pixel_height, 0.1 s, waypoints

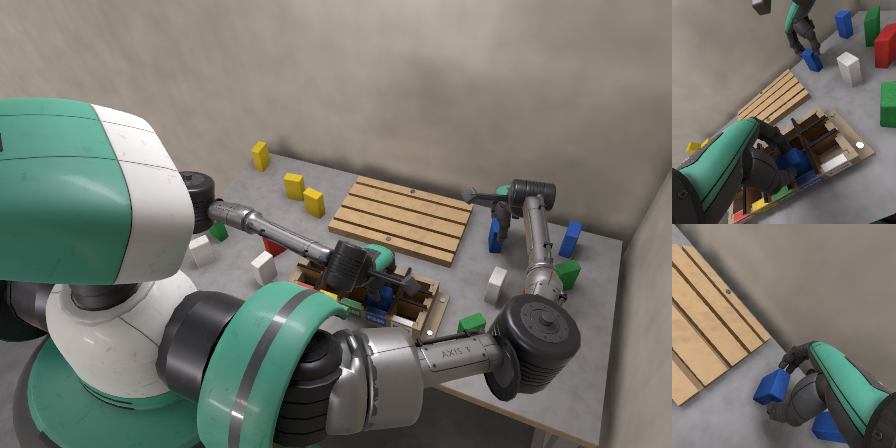R 290 812 719, 0 100 0, 15 0 99, 52, tips 15 14 124, 24 80 125, 7 80 125, -10 40 66, -22 39 59. L 19 790 554, 0 100 1, -41 1 -91, 21, tips 15 -29 124, 24 -64 125, 6 -65 125, -10 -42 56, -22 -42 51. Base. Camera 882, -6 73 68, 100 8 0

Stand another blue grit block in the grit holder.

R499226066499500500501t500499500i500501500m500500500r500500500l501500499 L379292079500500500486t501488497i499507498m500504498r500500501l501500501 B499500500
